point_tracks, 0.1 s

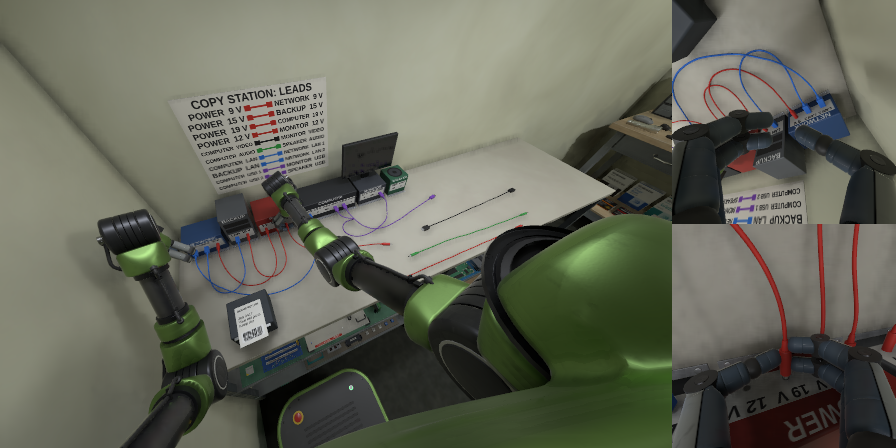R -202 19 923, -29 70 66, -84 14 -53, 5, tips 0 -11 128, 12 11 131, -12 12 131. L -447 86 650, 7 39 92, -97 -21 16, 21, tips 0 20 129, 12 -19 131, -12 -18 130. Base. Head -24 50. Camera 1601, 0 -64 -77
0: (290.9, 205.9, 0.844)
1: (288.9, 227.2, 0.929)
2: (283.1, 228.1, 0.916)
3: (0.000, -0.011, 0.128)
4: (0.012, 0.011, 0.131)
5: (-0.012, 0.012, 0.131)
10: (145.8, 239.5, 0.539)
11: (175.0, 251.1, 0.653)
12: (187.1, 254.3, 0.646)
13: (0.000, 0.020, 0.129)
14: (0.012, -0.019, 0.131)
15: (-0.012, -0.018, 0.130)
base: (0.000, 0.000, 0.000)
head: (-0.420, 0.874)

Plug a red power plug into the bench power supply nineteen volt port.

0: (290.6, 205.2, 0.846)
1: (288.1, 226.5, 0.930)
2: (283.5, 227.2, 0.920)
3: (0.000, -0.002, 0.123)
4: (0.012, 0.004, 0.127)
5: (-0.012, 0.004, 0.127)
10: (146.0, 239.4, 0.540)
11: (175.0, 251.0, 0.654)
12: (187.1, 254.2, 0.647)
13: (0.000, 0.019, 0.129)
15: (-0.012, -0.018, 0.131)
